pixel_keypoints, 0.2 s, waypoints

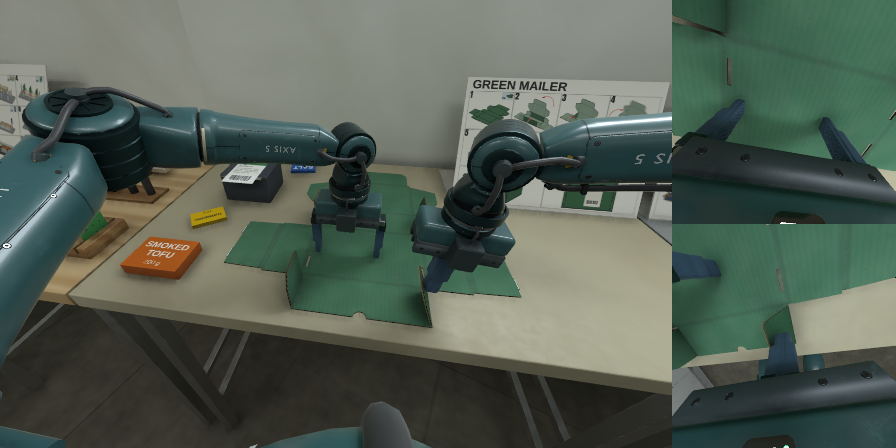R 147 89 405, -12 77 63, 98 19 -4, 0. L 23 47 532, 0 78 62, 99 10 -12, 105. Base. Head 9 38. Camera 381, 0 -79 -62

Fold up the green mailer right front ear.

R615513547570592538585598541 L512468520542547516479536516 B500500500
